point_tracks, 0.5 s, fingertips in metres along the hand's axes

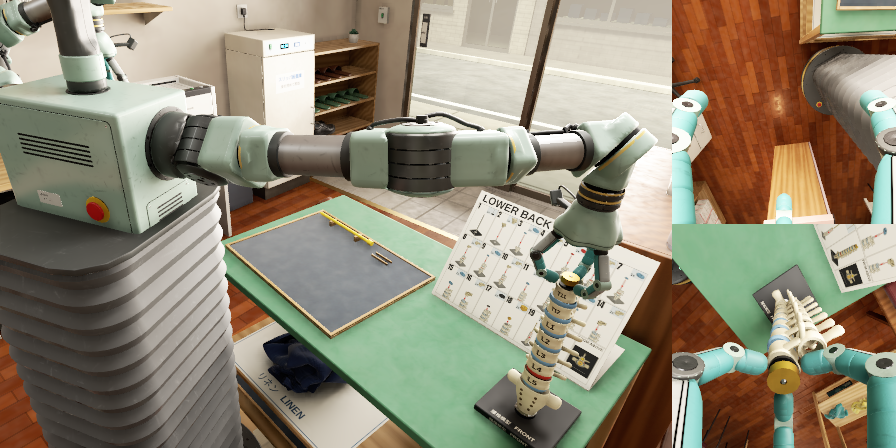R 381 99 773, -4 87 49, 94 20 -28, 33, tips 0 -25 133, 21 13 133, -21 12 132. L -588 -330 1200, -3 87 49, 94 19 -28, 142, tips 0 82 147, 71 -41 147, -71 -41 147. Base. Camera 778, 3 -87 -49
0: (589.9, 219.4, 0.713)
1: (550.4, 279.6, 0.780)
2: (585.4, 287.1, 0.765)
3 thumb: (0.000, -0.025, 0.133)
4 index: (0.021, 0.013, 0.133)
5 middle: (-0.021, 0.012, 0.132)
10: (93.4, 43.2, 1.141)
11: (129.7, 96.9, 1.177)
12: (78.6, 89.5, 1.223)
13 thumb: (0.000, 0.082, 0.147)
14 index: (0.071, -0.041, 0.147)
15 middle: (-0.071, -0.041, 0.147)
base: (0.000, 0.000, 0.000)

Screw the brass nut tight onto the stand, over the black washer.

0: (590.1, 218.9, 0.714)
1: (563.9, 290.8, 0.754)
2: (571.6, 275.6, 0.792)
3 thumb: (0.000, -0.024, 0.132)
5 middle: (-0.022, 0.012, 0.132)
